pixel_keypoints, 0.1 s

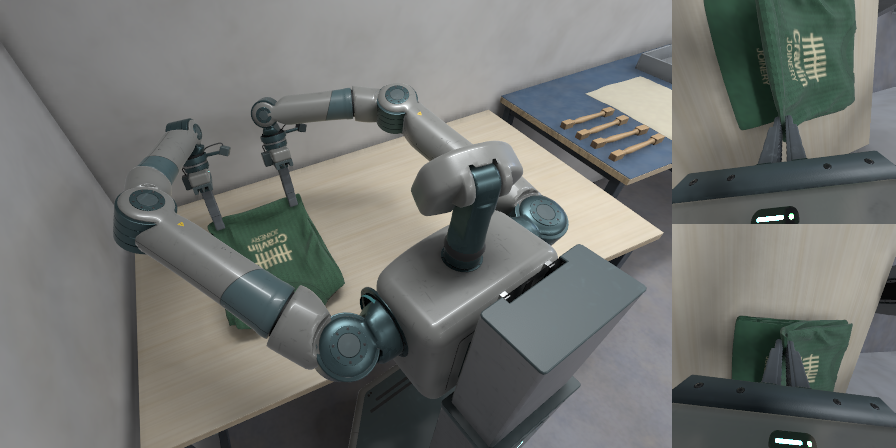R -128 -67 1121, 21 88 43, 31 36 -88, 7. L -328 1 1078, 21 88 43, 31 36 -88, 7. Base. Camera 897, -9 -69 -72

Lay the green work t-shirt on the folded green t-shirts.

R444412535455466527456468535 L370445536386503536385499529 B500500500
